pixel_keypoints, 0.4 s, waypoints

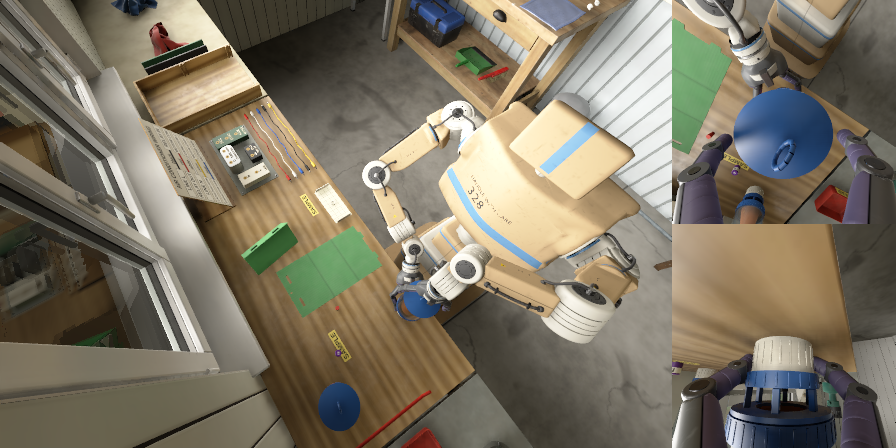R 259 300 1121, -1 96 28, 100 0 1, 60, tips 0 -40 146, 0 37 147. L 260 225 932, -1 40 92, 93 35 -15, 122, tips 0 70 146, 0 -69 147. Base. Camera 1168, 1 -40 -92

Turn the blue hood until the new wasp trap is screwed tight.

R573577500561623500579622500t500518497i500473494 L597598500606607515564614485t500495500i500505500 B500500500
